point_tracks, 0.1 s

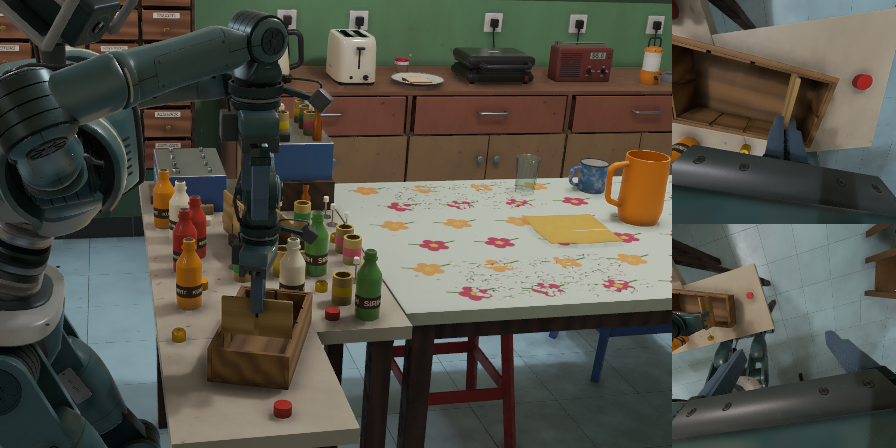R -109 -39 1259, -5 94 35, 20 35 -91, 110. L -136 140 1655, -6 94 35, -12 34 -93, 4. Base. Camera 838, 5 -94 -35
0: (254.8, 105.2, 1.217)
1: (247.5, 178.6, 1.319)
2: (259.1, 210.6, 1.200)
10: (258.6, 239.4, 1.614)
11: (255.3, 306.4, 1.644)
12: (257.9, 300.7, 1.666)
base: (0.000, 0.000, 0.000)

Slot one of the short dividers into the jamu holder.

0: (255.0, 105.1, 1.217)
1: (247.7, 178.6, 1.318)
2: (259.3, 210.5, 1.200)
10: (258.4, 241.0, 1.614)
11: (255.4, 307.5, 1.646)
12: (257.7, 302.6, 1.665)
